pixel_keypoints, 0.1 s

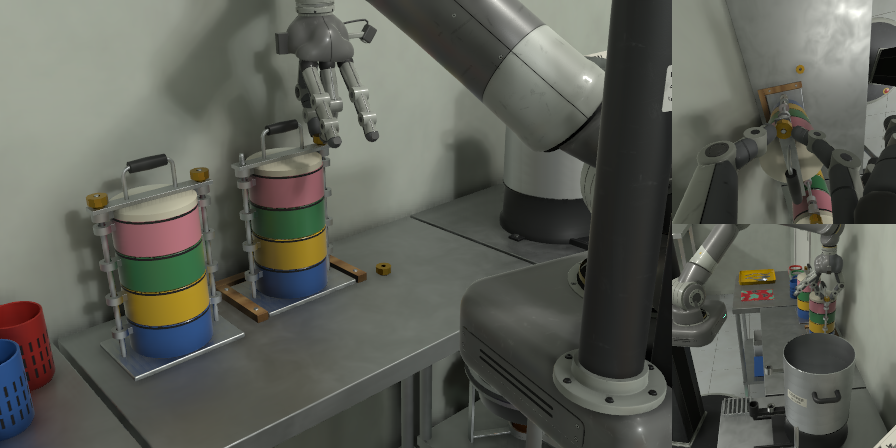R -25 -157 1178, 4 93 38, 40 33 -85, 19, tips 0 -22 176, 30 124 157, 0 20 178, -30 125 157. Camera 559, -4 -93 -38

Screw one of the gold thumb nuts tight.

R480241501485350500483358501t500501500m500498500r500499500
